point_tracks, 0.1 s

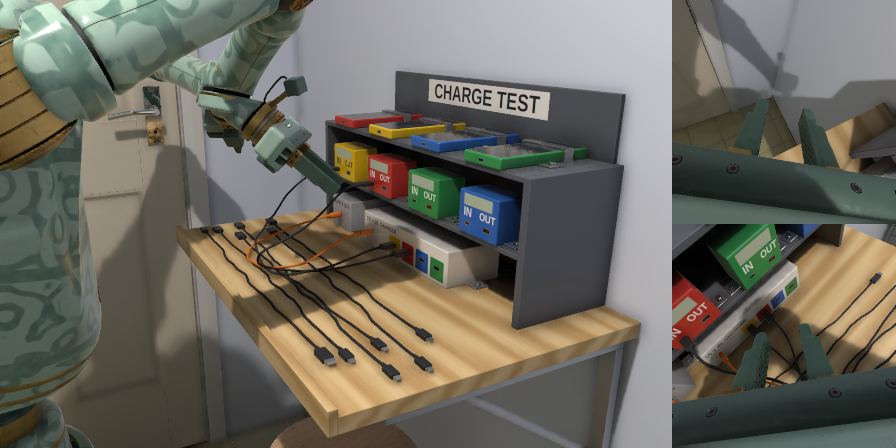R -5 -61 927, 76 64 8, -17 31 -94, 32. L -177 -157 1237, 12 37 92, 99 3 -14, 34. Base. Camera 372, -1 -95 -30
0: (271.0, 130.9, 0.917)
1: (334.6, 178.6, 0.951)
2: (328.7, 187.0, 0.902)
10: (231.4, 113.7, 1.126)
11: (260.5, 145.7, 1.233)
12: (234.8, 145.4, 1.240)
base: (0.000, 0.000, 0.000)

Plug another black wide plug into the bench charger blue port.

0: (293.1, 143.8, 0.889)
1: (358.6, 196.4, 0.902)
2: (344.6, 205.9, 0.854)
10: (240.3, 119.0, 1.105)
11: (266.0, 150.9, 1.214)
12: (239.4, 151.0, 1.218)
